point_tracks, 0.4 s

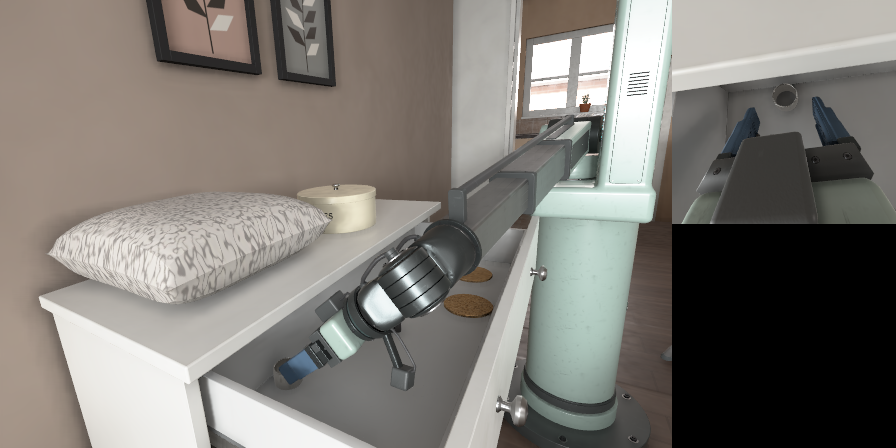R -43 196 526, -61 59 53, 49 -24 84, 77. Camera 377, -7 -97 -25
0: (358.3, 318.0, 0.462)
1: (287.2, 373.0, 0.485)
2: (323.4, 336.9, 0.566)

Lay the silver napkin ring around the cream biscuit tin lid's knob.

0: (347.4, 324.8, 0.475)
1: (278.6, 378.0, 0.498)
2: (315.2, 342.0, 0.579)
